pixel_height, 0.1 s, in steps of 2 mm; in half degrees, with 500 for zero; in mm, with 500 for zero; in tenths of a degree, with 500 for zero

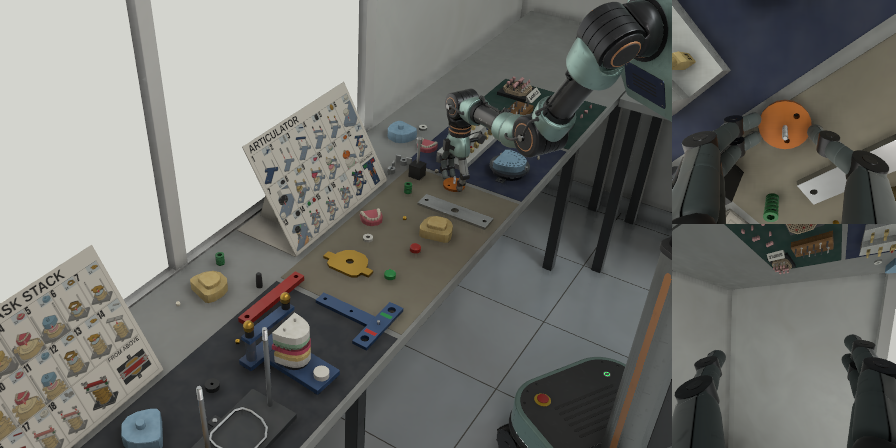R 792 884 1995, -44 25 86, -87 12 -48, 126, tips 0 -75 146, 12 74 147, -12 74 147. L 329 1195 1836, 0 100 0, 32 0 -95, 51, tips 0 35 146, 12 -33 147, -12 -33 147. Base. Camera 2019, 0 59 81, 100 0 0

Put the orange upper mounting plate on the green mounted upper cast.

R628050567500500500500t500500500 L453179411500500500492t500493500i500501500m500502499 B500500500
